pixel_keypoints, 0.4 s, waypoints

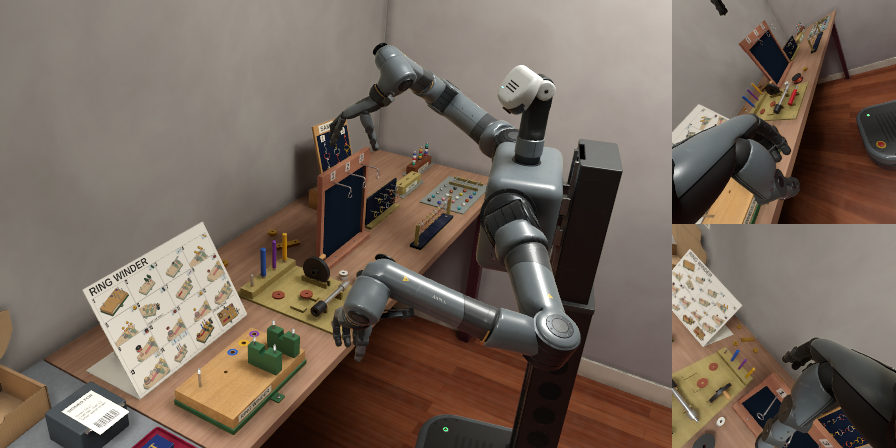R 49 -219 1780, -4 88 47, -96 -17 24, 96, tips 17 -13 122, 29 106 123, 6 107 125, -18 107 121. L 42 267 1422, -3 88 47, 23 47 -85, 33, tips 17 -22 124, 26 -72 125, 6 -72 125, -15 -72 121. Base. Camera 1069, 4 -88 -47

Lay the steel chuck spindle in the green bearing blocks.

R519314500 L521614500526708481511658518t500534498i503468499m500467500r502533455 B500500500
